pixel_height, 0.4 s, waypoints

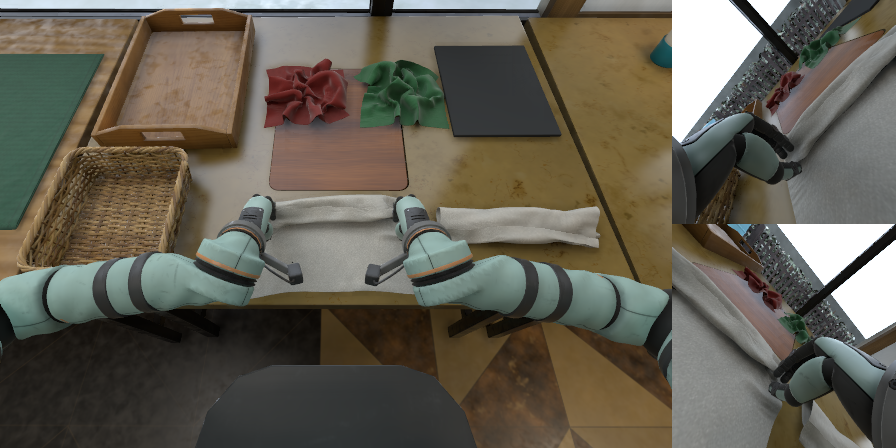R 111 514 268, 0 97 26, -1 -26 97, 8, tips 13 30 103, 18 49 105, 4 51 105. L -118 515 269, 0 97 26, 0 26 -97, 15, tips 13 -25 105, 18 -53 106, 3 -52 106. Base. Head 0 52. Camera 542, 0 89 46, 100 0 0

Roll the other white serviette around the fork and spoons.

R399223031498500500506t499497501i500502500m500502500 L268223031498500500498t500499500i500501500m500500500 B500500500 E500500
